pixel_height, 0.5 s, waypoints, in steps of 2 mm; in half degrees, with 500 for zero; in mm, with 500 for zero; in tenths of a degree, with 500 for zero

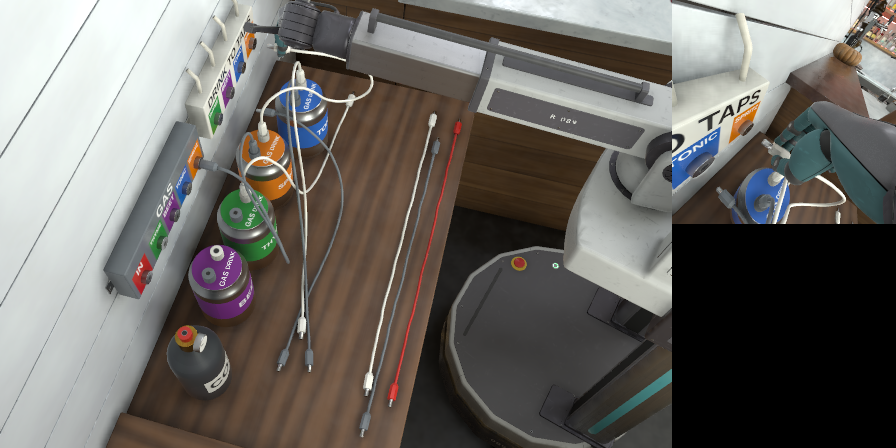R -112 1085 1045, -22 97 8, 8 -6 99, 11, tips 15 34 122, 23 61 122, 6 61 123, -8 28 65, -17 31 56. Base. Camera 2155, 0 87 49, 100 0 0

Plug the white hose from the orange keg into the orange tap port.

R279046534503500496489t502521492i498488497m499489496r500500499l500500501 B500500500
